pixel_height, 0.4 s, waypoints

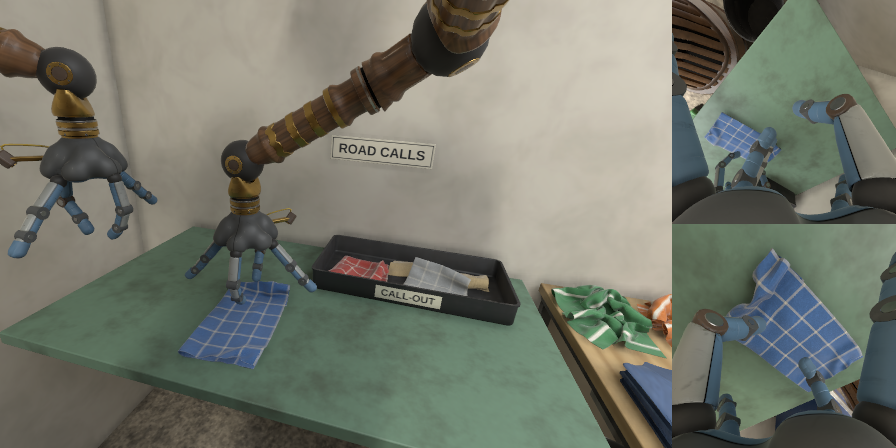R -173 416 655, 0 100 0, -13 0 -99, 71, tips 0 -46 179, 144 0 160, 0 45 179, -140 0 163. L -457 278 619, 0 100 0, -97 0 22, 40, tips 0 30 179, 146 0 158, 0 -29 179, -146 0 157. Base. Camera 485, 2 36 93, 100 -6 0

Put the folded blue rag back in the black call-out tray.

R246299037500500500501t500500500i503500497m500500500r494500494 L099227207500500500501t500499500i500500500m500500500r500500500 B500500500
